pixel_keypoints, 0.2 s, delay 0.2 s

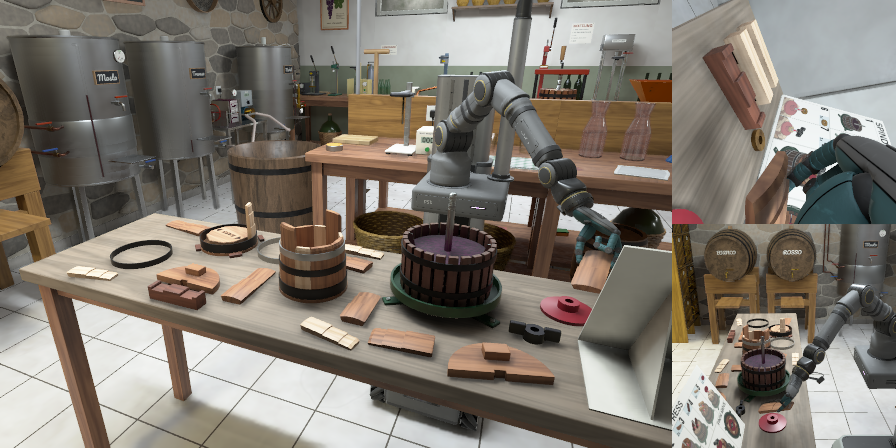R 553 79 905, -24 96 -12, 76 12 -64, 31, tips 13 9 105, 13 68 105, 5 38 53. Base. Camera 514, 0 -93 -36

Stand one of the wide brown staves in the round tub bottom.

R722420497708502511725504516t500517498i501484497m500500500 B500500500
